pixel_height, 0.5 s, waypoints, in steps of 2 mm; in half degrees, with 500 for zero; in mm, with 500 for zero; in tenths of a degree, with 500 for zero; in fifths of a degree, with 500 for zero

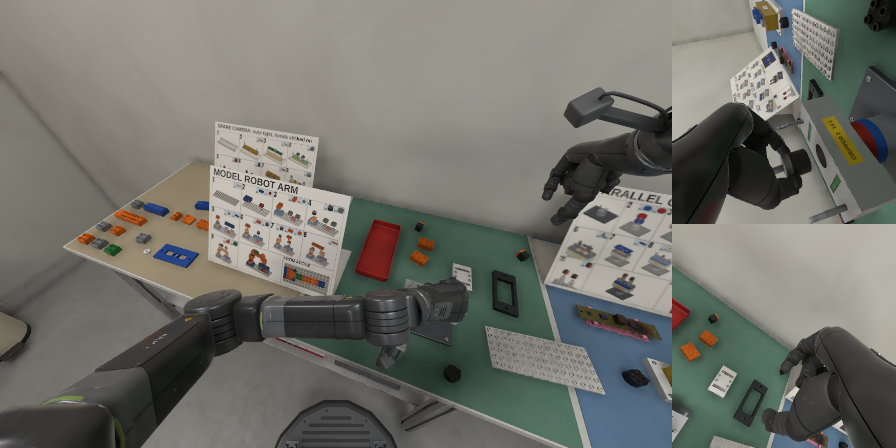R 357 255 298, 0 100 0, 34 0 94, 30, tips 15 16 124, 15 78 126, 7 43 74, -10 40 66, -22 39 59. L 227 479 271, 29 54 79, -94 0 34, 12, tips 15 -27 124, 15 -64 125, 7 -45 63, -10 -42 56, -22 -41 51. Base. Head 0 45. Camera 1469, 0 71 71, 100 0 0

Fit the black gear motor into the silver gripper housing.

R553204607500500500501t500500500i500500500m500500500r500500500l500500500 L436292489501500501488t502477492i504520493m500500500r500500500l501501501 B500500500 E500500
